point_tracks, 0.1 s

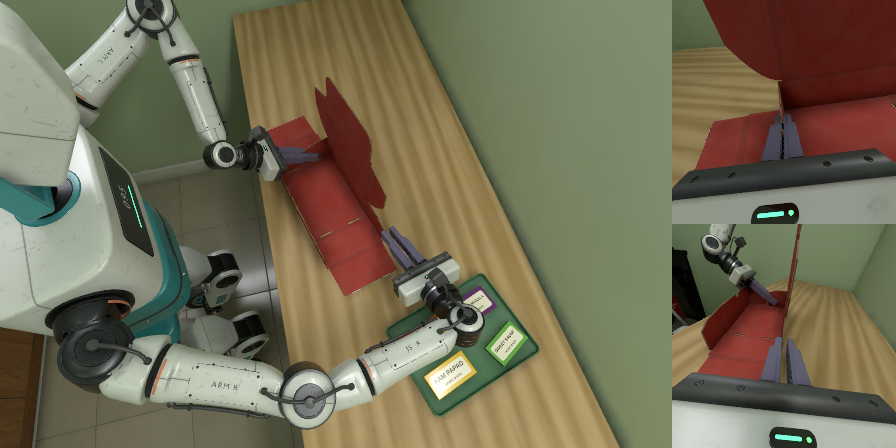R 124 25 814, -41 -61 68, 89 -43 16, 10. L -65 -187 967, 76 -13 63, 45 80 -39, 2. Base. Camera 1685, -3 -42 -91
0: (419.2, 270.7, 0.733)
1: (383.4, 236.8, 0.812)
2: (394.7, 231.2, 0.816)
10: (272.7, 154.6, 0.891)
11: (313.0, 157.3, 0.963)
12: (309.5, 151.4, 0.971)
base: (0.000, 0.000, 0.000)

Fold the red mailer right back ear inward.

0: (419.1, 261.2, 0.724)
1: (387.0, 233.6, 0.819)
2: (394.8, 230.0, 0.822)
10: (272.6, 154.5, 0.892)
11: (312.8, 157.0, 0.963)
12: (309.6, 151.7, 0.971)
